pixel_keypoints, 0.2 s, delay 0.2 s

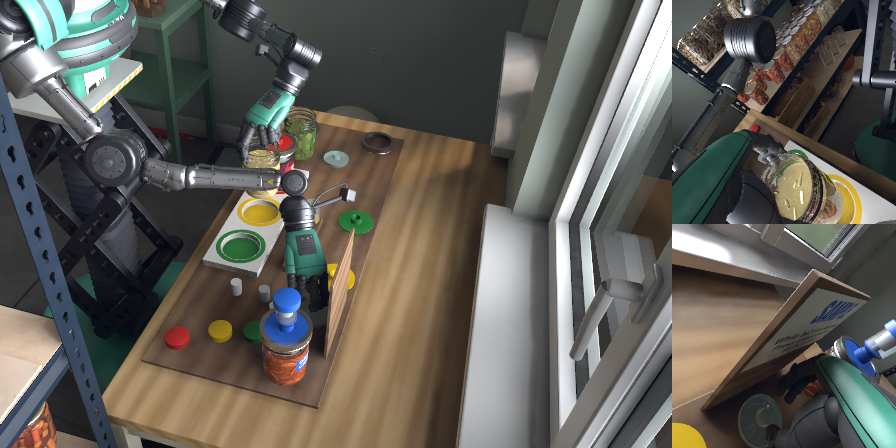R -45 139 1204, -5 80 60, 27 59 -76, 32, tips 15 24 124, 24 71 125, 6 71 126, -10 40 66, -21 39 60. L -162 -163 1337, -7 75 65, 65 -46 60, 74, tips 16 -3 125, 24 -92 126, 6 -92 125, -10 -43 56, -22 -42 51. Base. Camera 963, 7 -75 -65

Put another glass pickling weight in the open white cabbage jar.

R478534500473590502480620498t500500500i499500501m500500500r500500500l500500500 L422340521437400515409420525t501468497i499516500m500516498r500500500l501500500 B500500500
